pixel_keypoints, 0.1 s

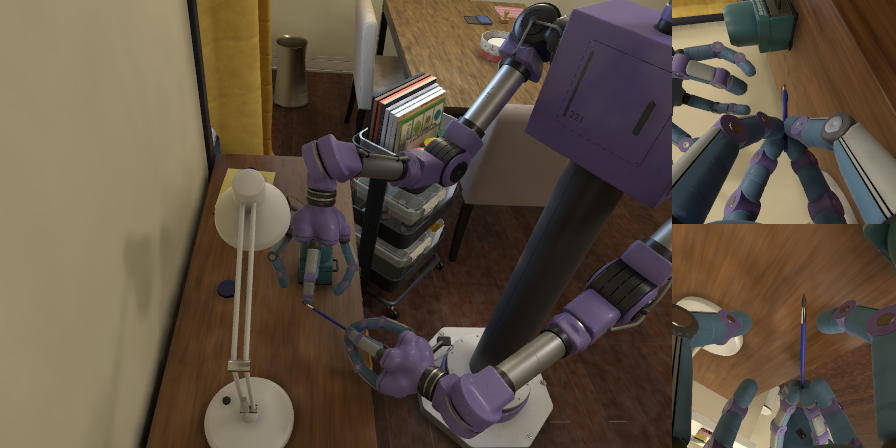R -53 127 1028, -12 94 31, 99 13 -1, 93, tips 0 -56 179, 57 0 178, 0 56 179, -56 0 179. L 39 228 990, -70 -30 65, 53 39 75, 2, tips 0 13 179, 11 -1 178, 1 -8 179, -10 0 179. Camera 926, 8 -73 -68

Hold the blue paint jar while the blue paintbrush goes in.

R471481505433551503488571497t500500500i500500500m500501500r500500500 L558693476517659487513655493t500490494i490501493m499512493r513501492
